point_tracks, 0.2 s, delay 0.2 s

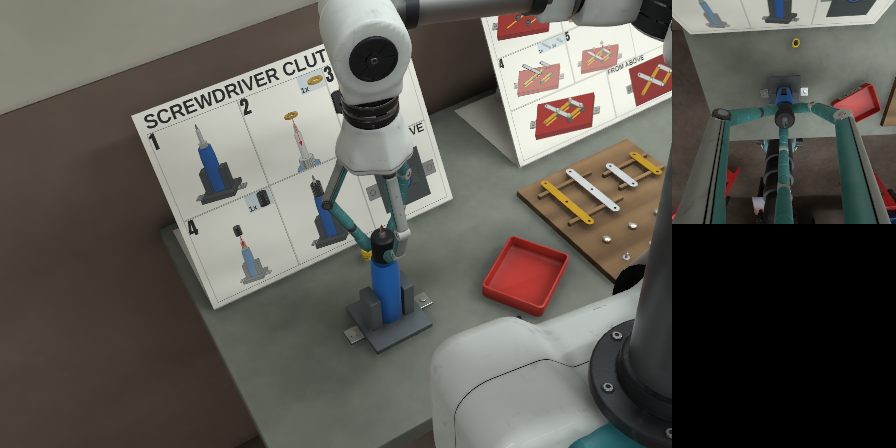R 58 24 888, 10 69 71, 99 -1 -13, 23, tips 0 -17 200, 16 9 200, -16 9 200. Camera 816, -10 -69 -71
0: (375.0, 171.0, 0.803)
1: (363.8, 242.4, 0.891)
2: (398.1, 242.1, 0.886)
3: (0.000, -0.017, 0.200)
4: (0.016, 0.009, 0.200)
5: (-0.016, 0.009, 0.200)

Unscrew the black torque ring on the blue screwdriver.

0: (376.2, 170.0, 0.802)
1: (375.2, 248.5, 0.881)
2: (388.5, 234.5, 0.895)
3: (0.000, -0.003, 0.195)
4: (-0.001, -0.002, 0.194)
5: (0.002, 0.002, 0.194)
